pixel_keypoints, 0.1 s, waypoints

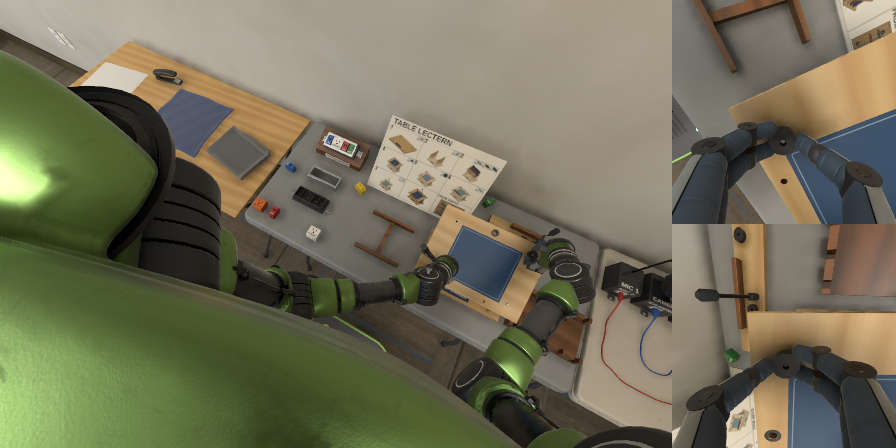R 607 93 880, 17 11 98, -37 93 -4, 17, tips 0 -17 144, 12 16 146, -12 17 146. L 319 139 925, 17 11 98, 83 -55 -8, 17, tips 0 18 145, 12 -15 145, -12 -16 145. Base. Camera 1792, 0 -41 -91

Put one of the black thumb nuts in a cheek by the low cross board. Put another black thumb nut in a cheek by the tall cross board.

R718543502695533503694555500t500496500i500503500m500504500 L604565499602555500592570499t500504500i500496500m500496500 B500500500
